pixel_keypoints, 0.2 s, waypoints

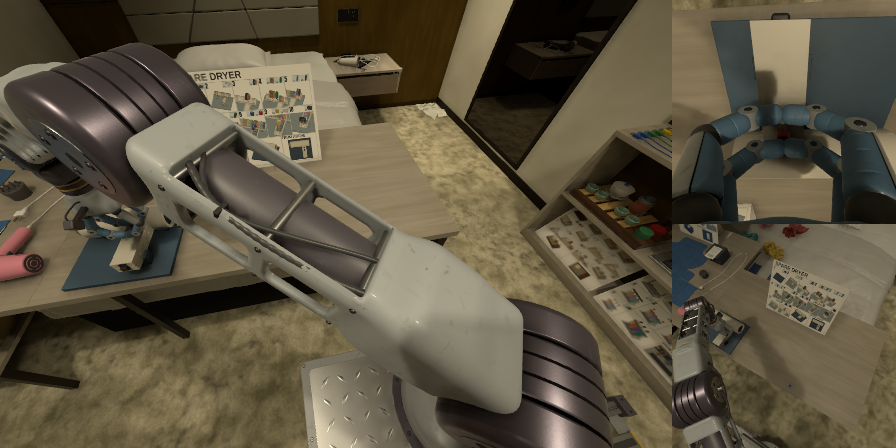R -501 16 609, 0 61 79, -98 15 -11, 0, tips 19 -7 130, 18 6 130, -18 6 129, -18 -6 129. Base. Camera 560, 0 -63 -78

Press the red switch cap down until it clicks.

R257450486302504487288505485t500490501i500510500m500510502r500490502 B500499500
